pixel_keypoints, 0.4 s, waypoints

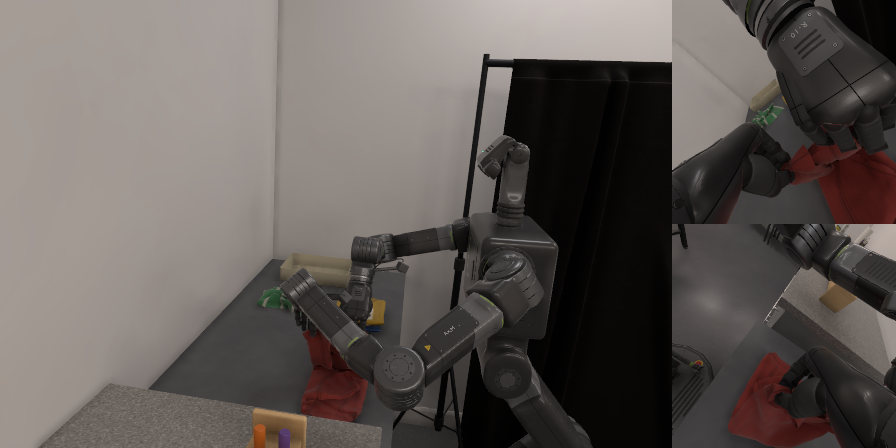R 65 290 1223, 0 90 43, -25 41 -87, 2, tips 13 39 125, 16 56 125, 4 56 125, -13 52 123, -27 52 110. L -58 278 1242, -3 90 43, -14 43 -89, 1, tips 14 -35 125, 21 -51 126, 3 -51 127, -13 -47 121, -27 -49 110. Base. Camera 760, 6 -96 -26

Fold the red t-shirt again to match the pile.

R523626476523679476521685482t507538479i504480491m501490495r500498499l500500500 L475616477475675482475670477t505461480i498521490m502513493r500500500l500500500
